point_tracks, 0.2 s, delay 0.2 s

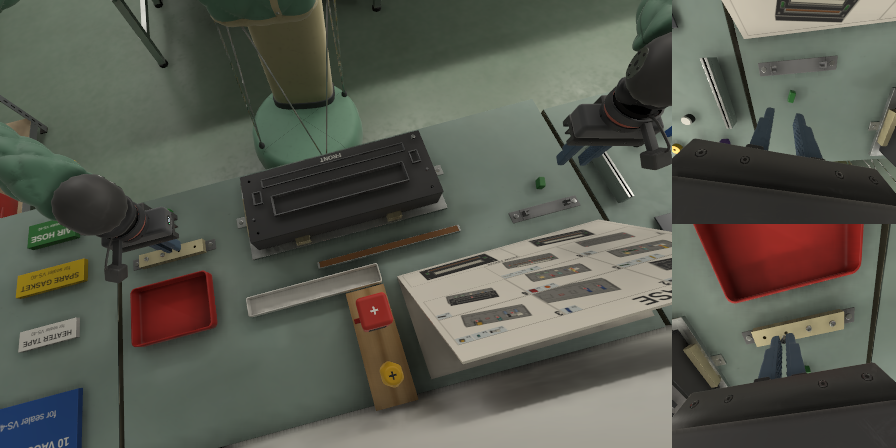R -335 44 669, 8 34 93, -97 25 -1, 8. L 437 -122 604, 9 34 94, -99 -4 10, 28. Camera 665, -8 -34 -94
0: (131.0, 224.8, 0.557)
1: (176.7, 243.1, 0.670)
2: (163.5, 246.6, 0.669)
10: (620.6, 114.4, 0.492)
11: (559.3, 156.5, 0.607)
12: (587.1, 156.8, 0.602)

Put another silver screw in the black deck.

0: (170.6, 202.4, 0.513)
1: (210.3, 226.5, 0.626)
2: (200.1, 229.2, 0.625)
10: (621.1, 114.4, 0.493)
11: (559.7, 156.5, 0.607)
12: (587.5, 156.9, 0.602)
